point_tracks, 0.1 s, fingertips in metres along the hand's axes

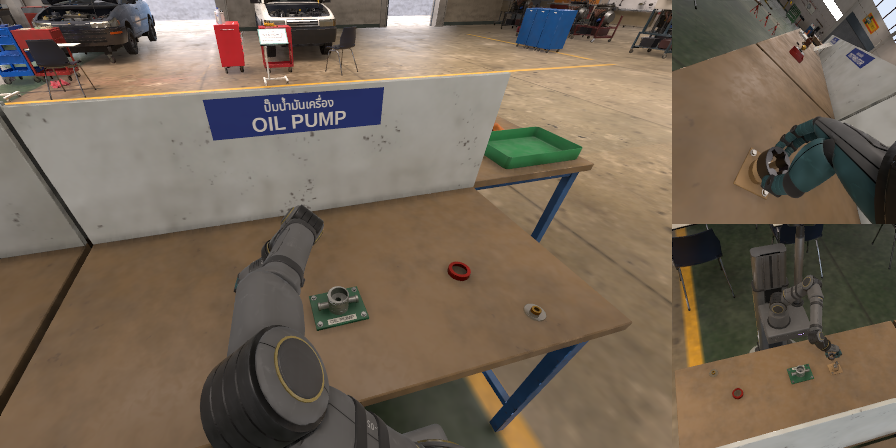R -167 161 649, 0 78 63, -100 2 -3, 34, tips 13 14 104, 20 60 105, 5 61 105. Base. Camera 1434, 0 -78 -62
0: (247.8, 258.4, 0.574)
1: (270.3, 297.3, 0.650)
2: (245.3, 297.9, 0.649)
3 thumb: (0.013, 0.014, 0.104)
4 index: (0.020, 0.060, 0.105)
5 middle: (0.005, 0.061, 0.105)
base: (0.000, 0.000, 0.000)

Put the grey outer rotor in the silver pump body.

0: (284.9, 250.3, 0.591)
1: (299.3, 288.6, 0.668)
2: (281.5, 290.4, 0.664)
3 thumb: (0.014, 0.027, 0.102)
4 index: (0.019, 0.052, 0.103)
5 middle: (0.005, 0.055, 0.103)
